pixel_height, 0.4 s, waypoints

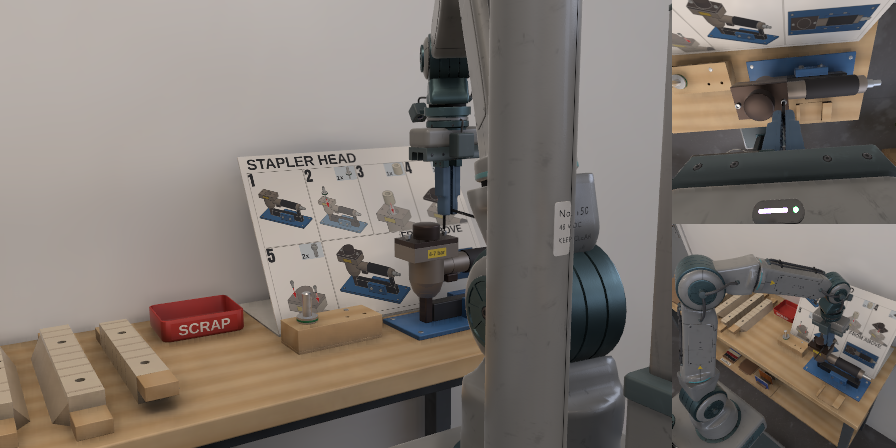R 167 167 1061, 0 100 -1, 88 0 48, 3. Camera 355, 0 18 98, 100 3 0

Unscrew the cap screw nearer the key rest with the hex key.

R446207186500513500497
